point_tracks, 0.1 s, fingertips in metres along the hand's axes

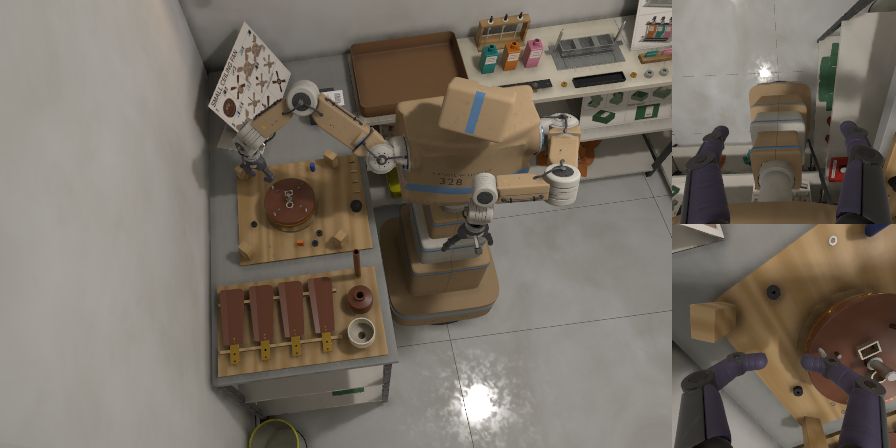R -272 -165 1957, 7 45 89, 89 38 -26, 34, tips 0 -25 130, 0 25 131. L 420 68 1737, 7 45 89, -99 13 1, 126, tips 0 75 146, 0 -74 147. Base. Camera 1754, -7 -45 -89
0: (252.4, 158.6, 1.850)
1: (252.8, 174.5, 1.964)
2: (265.6, 179.9, 1.950)
3 thumb: (0.000, -0.025, 0.130)
4 index: (0.000, 0.025, 0.131)
10: (472.5, 227.6, 1.631)
11: (443.8, 247.4, 1.738)
12: (489.3, 241.4, 1.737)
13 thumb: (0.000, 0.075, 0.146)
14 index: (0.000, -0.074, 0.147)
base: (0.000, 0.000, 0.000)

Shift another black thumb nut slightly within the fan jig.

0: (246.6, 175.9, 1.821)
1: (247.2, 191.2, 1.934)
2: (260.5, 196.4, 1.921)
4 index: (0.000, 0.026, 0.130)
10: (472.5, 227.8, 1.630)
11: (443.8, 247.6, 1.738)
12: (489.3, 241.5, 1.737)
